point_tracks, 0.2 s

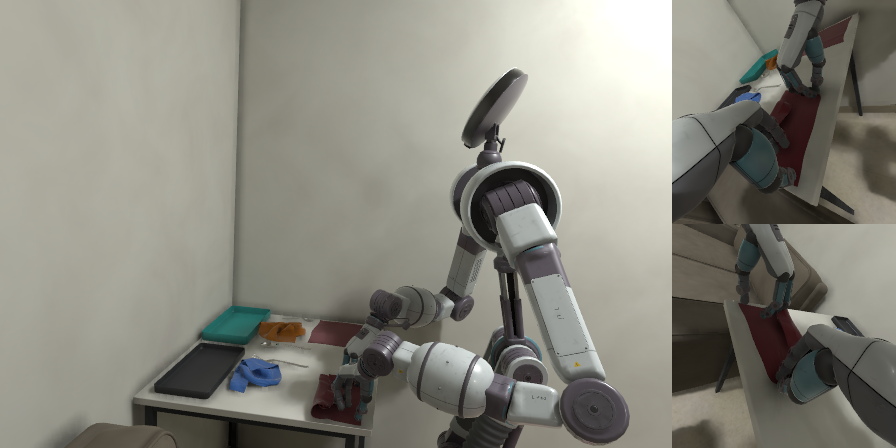R 70 489 1435, -6 99 14, -80 4 -60, 0, tips 21 55 150, 30 67 154, 7 67 152. L 44 504 1248, -10 98 19, 57 21 -79, 38, tips 21 -29 153, 30 -87 154, 6 -87 154. Base. Camera 704, 6 -99 -14
0: (359.8, 342.1, 1.418)
1: (359.7, 377.5, 1.441)
2: (354.8, 379.1, 1.429)
3: (0.021, 0.055, 0.150)
4: (0.030, 0.067, 0.154)
5: (0.007, 0.067, 0.152)
10: (355.9, 366.8, 1.226)
11: (357.7, 412.6, 1.225)
12: (345.0, 401.5, 1.271)
13: (0.021, -0.029, 0.153)
14: (0.030, -0.087, 0.154)
15: (0.006, -0.087, 0.154)
base: (0.000, 0.000, 0.000)

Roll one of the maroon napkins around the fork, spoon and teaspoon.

0: (359.8, 342.2, 1.418)
1: (359.7, 377.7, 1.441)
2: (354.8, 379.2, 1.429)
3: (0.023, 0.063, 0.147)
4: (0.029, 0.059, 0.150)
5: (0.007, 0.066, 0.152)
10: (355.8, 368.5, 1.226)
11: (357.7, 414.5, 1.226)
12: (344.8, 403.1, 1.272)
14: (0.030, -0.088, 0.154)
15: (0.006, -0.088, 0.154)
